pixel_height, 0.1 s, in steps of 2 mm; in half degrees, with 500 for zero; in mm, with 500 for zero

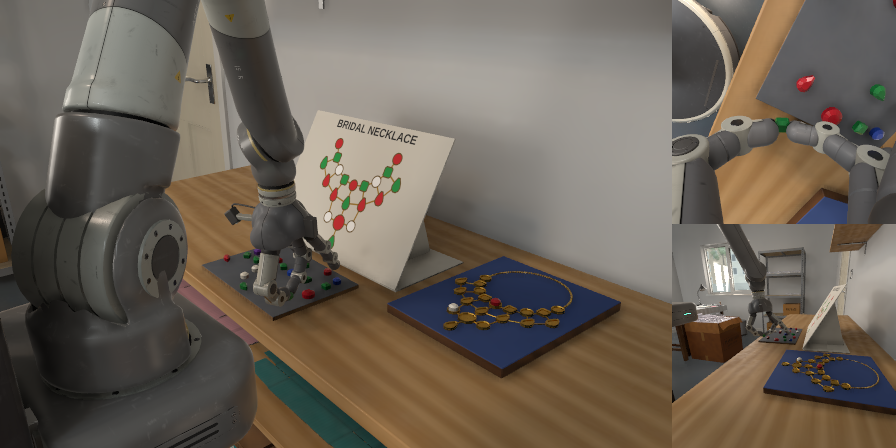R -96 482 923, 3 100 7, 45 -7 89, 7, tips 0 -17 158, 30 118 163, 0 12 160, -30 116 164. Camera 1324, -1 36 93, 100 3 0

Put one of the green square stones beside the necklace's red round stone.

R312293424500521500493t500502499i500500500m500498499r500499501
